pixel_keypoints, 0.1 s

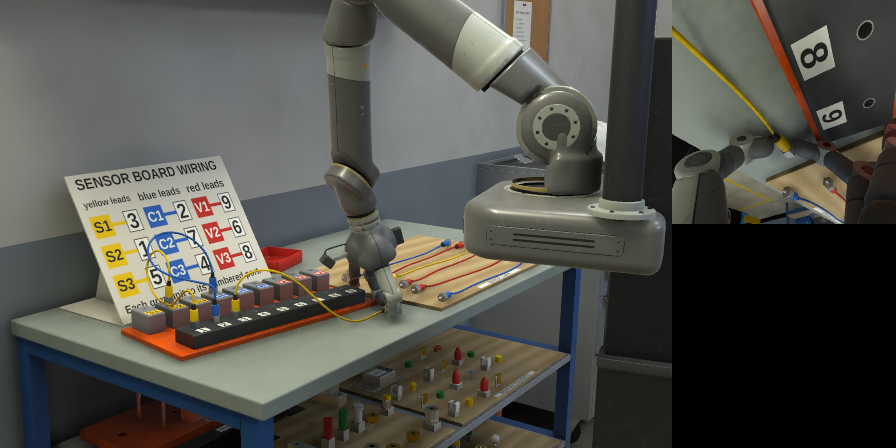R 100 165 1698, 26 92 31, -27 -24 93, 23, tips 0 -24 158, 30 125 157, 0 22 158, -30 121 160. Base. Camera 506, 1 -98 -20

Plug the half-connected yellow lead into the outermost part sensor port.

R534545501554633502547624498t500503500i500500500m500497502r500504496
